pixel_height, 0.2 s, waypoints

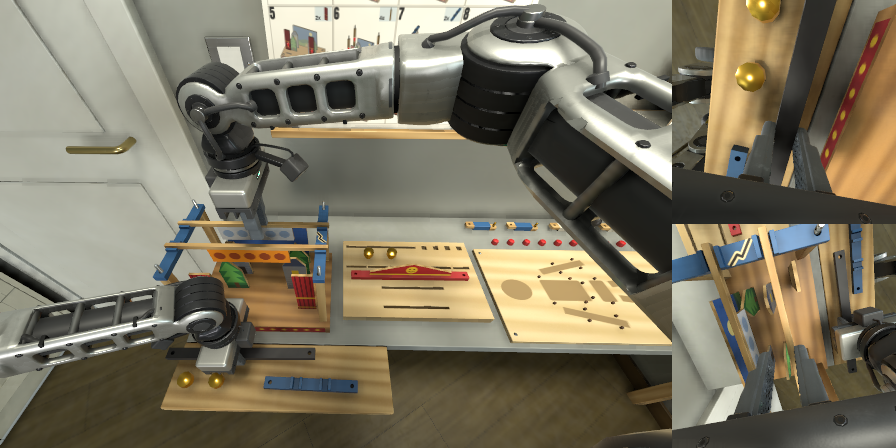R -132 326 299, 1 100 0, -2 0 -100, 22. L -188 547 163, 0 100 0, 0 0 100, 19. Base. Head -7 47. Camera 593, 0 73 68, 100 0 0

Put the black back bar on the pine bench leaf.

R243231256500499501500 L244356019500501500492 B500500500
